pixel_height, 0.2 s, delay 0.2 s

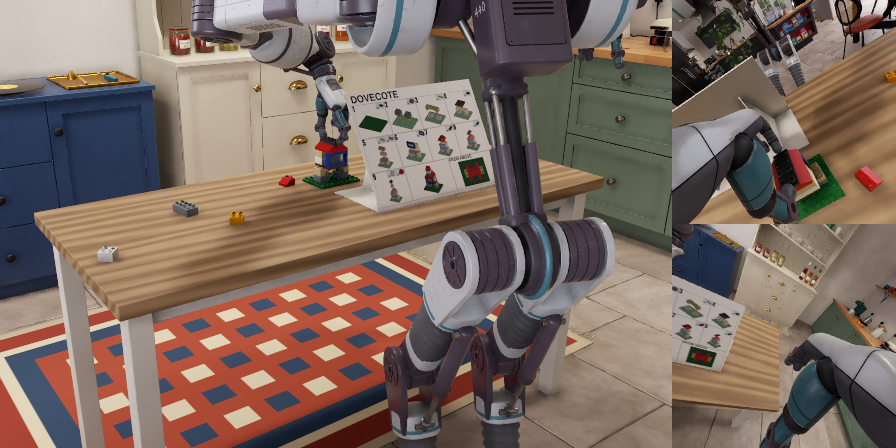R 651 242 1797, 0 100 0, -26 0 97, 119, tips 21 -14 152, 30 130 154, 6 130 155. L -9 477 1904, -3 100 -1, -59 -1 81, 36, tips 22 -19 141, 23 -96 142, 9 -55 80. Base. Camera 594, 0 35 94, 100 0 0

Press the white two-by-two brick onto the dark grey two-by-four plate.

R600057352 L331125155500500500515t501509512i499487513m500500510 B500500500
